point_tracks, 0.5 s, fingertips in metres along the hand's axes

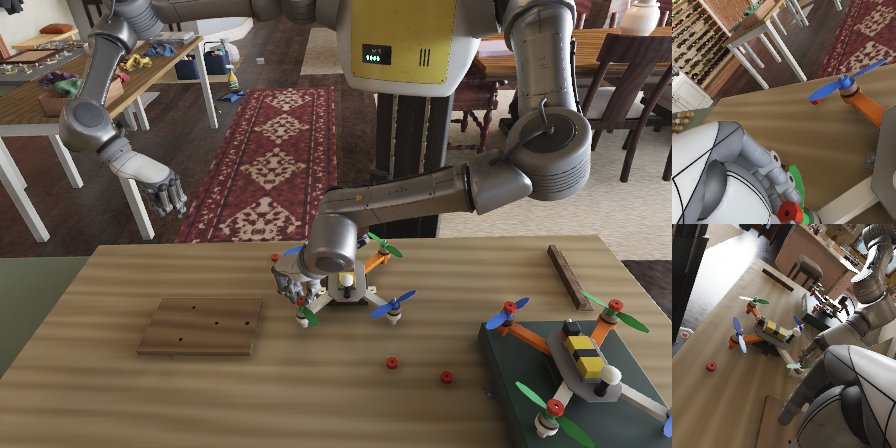R -363 -26 886, 3 81 59, 97 12 -21, 14, tips 15 29 134, 16 73 136, 7 47 80, -10 44 71. L -73 155 849, 2 82 57, 75 37 -55, 13, tips 16 -34 134, 26 -62 135, 7 -63 135, -11 -47 60. Base. Camera 1532, -3 -80 -59
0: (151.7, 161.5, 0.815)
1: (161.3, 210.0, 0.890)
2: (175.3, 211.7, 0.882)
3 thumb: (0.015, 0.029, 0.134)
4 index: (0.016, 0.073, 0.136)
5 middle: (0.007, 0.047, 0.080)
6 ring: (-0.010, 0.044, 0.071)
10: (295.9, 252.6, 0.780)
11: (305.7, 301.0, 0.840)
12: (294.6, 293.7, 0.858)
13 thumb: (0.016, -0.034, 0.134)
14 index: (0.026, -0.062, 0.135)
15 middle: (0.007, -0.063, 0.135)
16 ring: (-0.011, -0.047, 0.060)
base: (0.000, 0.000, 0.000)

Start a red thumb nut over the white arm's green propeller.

0: (151.7, 161.7, 0.814)
1: (161.4, 210.2, 0.889)
2: (175.3, 211.9, 0.882)
6 ring: (-0.010, 0.044, 0.072)
10: (295.8, 253.0, 0.778)
11: (298.9, 300.1, 0.842)
12: (300.9, 292.9, 0.858)
13 thumb: (0.016, -0.054, 0.127)
14 index: (0.024, -0.053, 0.132)
15 middle: (0.006, -0.054, 0.131)
